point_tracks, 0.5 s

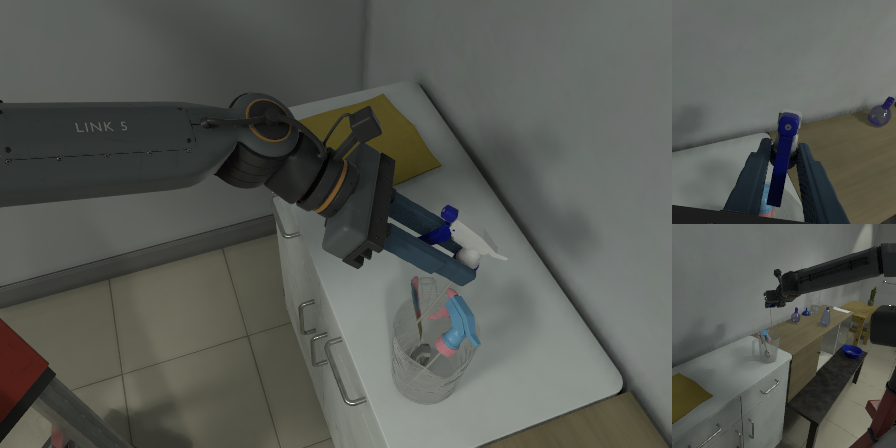R 143 42 673, 83 45 32, -16 75 -64, 29. Camera 869, 0 -62 -78
0: (375.5, 211.2, 0.634)
1: (461.0, 242.7, 0.689)
2: (460.1, 276.8, 0.657)

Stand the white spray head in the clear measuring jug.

0: (371.1, 229.8, 0.659)
1: (453.5, 268.8, 0.704)
2: (452.8, 283.1, 0.690)
